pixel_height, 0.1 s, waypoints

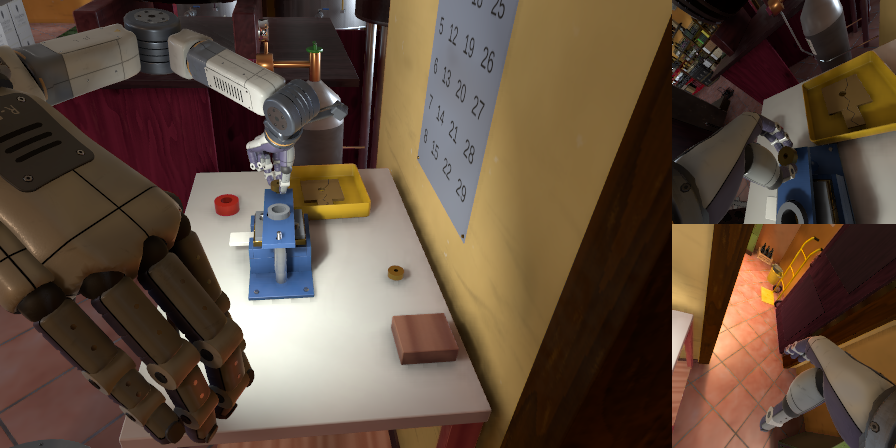R -102 200 177, 0 100 0, 92 0 -38, 96, tips 15 -12 123, 21 106 124, 4 106 125, -13 107 122, -28 104 102. L -103 469 841, -1 100 0, 48 0 -88, 22, tips 15 -26 124, 24 -63 125, 6 -65 125, -10 -43 56, -22 -42 51. Base. Camera 598, 2 56 83, 100 -3 0

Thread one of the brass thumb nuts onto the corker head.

R139339399 L278182128500570500485t501480494i499509497m500509496r500500500l501501500 B500500500
